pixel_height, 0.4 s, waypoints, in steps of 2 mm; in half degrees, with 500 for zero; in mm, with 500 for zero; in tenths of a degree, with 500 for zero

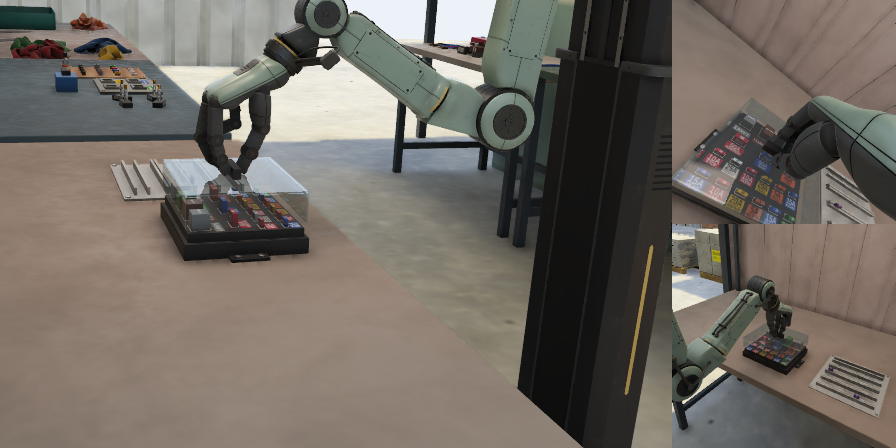R -141 304 1277, -6 100 -1, -94 -6 -33, 7, tips 19 41 148, 30 68 150, 8 68 150, -13 51 68. Base. Camera 1269, 2 29 96, 100 -6 0

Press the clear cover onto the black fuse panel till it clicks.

R231170476500500500493t502524491i498487495m499489494r500500500 B500500500
